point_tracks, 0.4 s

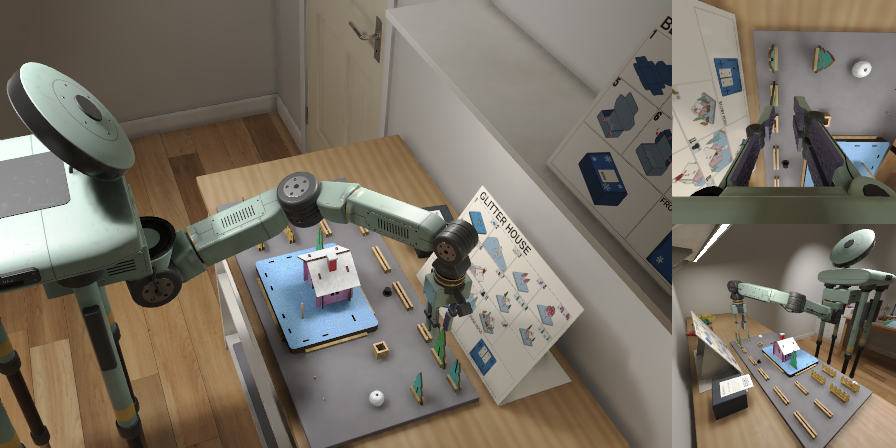R 224 218 1615, -3 74 67, -93 22 -29, 24. Base. Camera 1405, 2 -74 -67
0: (446.3, 285.8, 1.535)
1: (448.3, 321.5, 1.622)
2: (430.1, 326.8, 1.609)
base: (0.000, 0.000, 0.000)

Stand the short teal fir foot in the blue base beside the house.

0: (466.3, 312.9, 1.516)
1: (467.8, 347.2, 1.603)
2: (449.5, 352.9, 1.591)
